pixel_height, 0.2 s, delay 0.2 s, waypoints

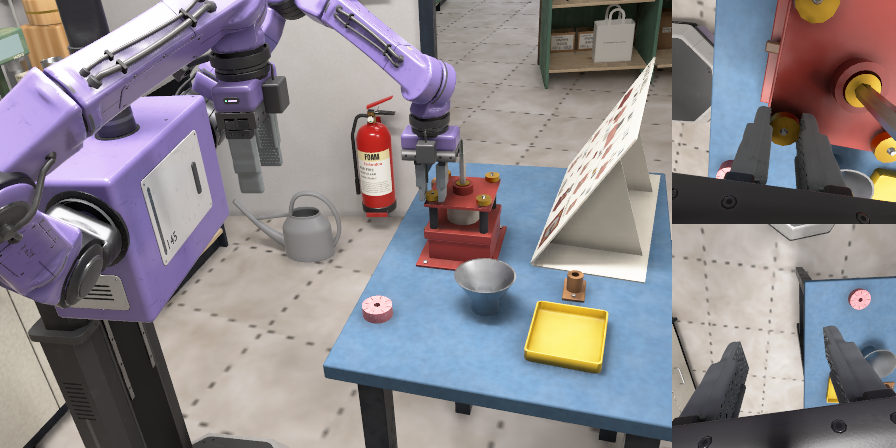R -132 342 751, 0 100 0, 22 0 98, 66. L 113 569 1071, 0 100 0, 95 0 -33, 24. Base. Camera 710, -6 50 87, 99 11 0

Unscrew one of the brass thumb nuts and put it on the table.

R261168368500500500500 L432192141500384500476 B500500500
